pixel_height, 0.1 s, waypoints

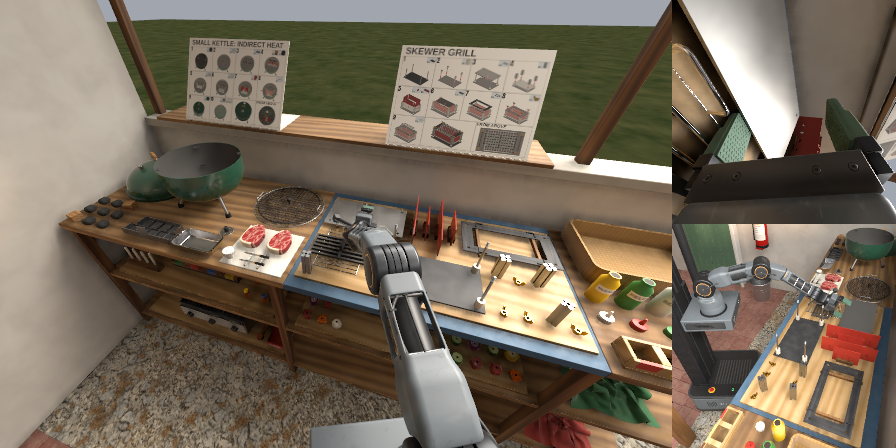R 119 645 805, 29 35 89, 11 -94 34, 94. Base. Camera 718, 0 63 77, 100 0 0

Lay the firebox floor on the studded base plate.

R366219073504500499500 B500500500
